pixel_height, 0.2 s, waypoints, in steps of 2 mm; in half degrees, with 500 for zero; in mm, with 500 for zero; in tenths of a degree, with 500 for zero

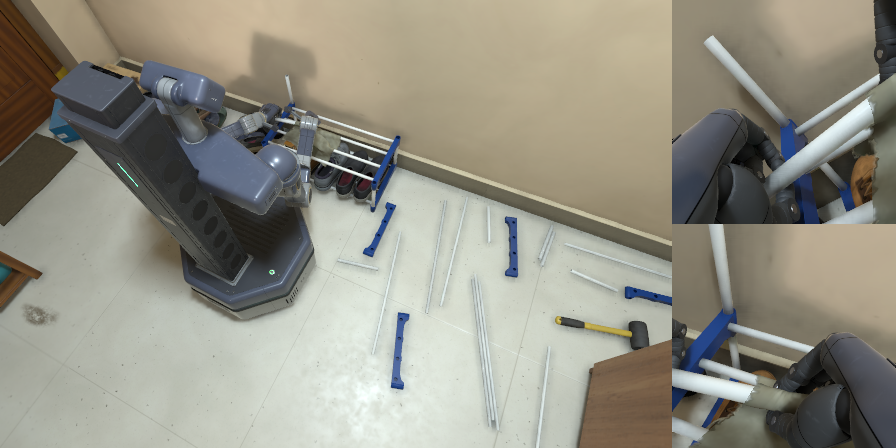R -222 1330 1228, -45 87 23, 44 -1 90, 0, tips 16 37 124, 22 51 126, 4 48 124, -12 47 121, -27 49 110. L -332 1341 1284, 17 92 35, -37 39 -84, 0, tips 17 -38 107, 20 -49 105, 6 -45 63, -10 -42 59, -22 -40 53. Base. Camera 1586, -5 88 48, 100 5 0

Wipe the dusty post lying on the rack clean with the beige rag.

R301126126500500500501t501511496i498490496m500498499r500499500l500500500 L281120121500500500500t503479485i503513489m500500501r500499499l500499499 B500500500
